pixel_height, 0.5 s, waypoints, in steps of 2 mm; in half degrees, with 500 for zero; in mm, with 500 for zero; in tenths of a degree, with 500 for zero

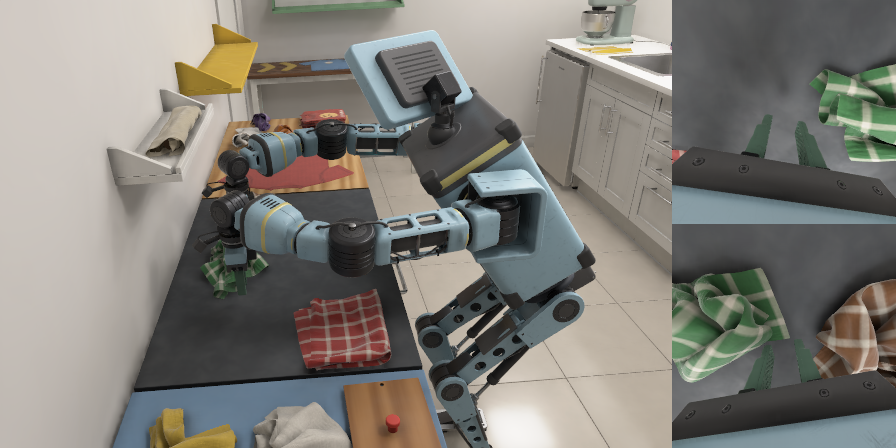R -307 756 1425, 1 100 1, -30 -1 95, 30. L -261 746 1116, 0 100 0, -12 0 99, 33. Base. Camera 1600, -2 46 89, 100 4 0

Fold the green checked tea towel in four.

R240234414500499500500 L236290422500505501500 B500500500
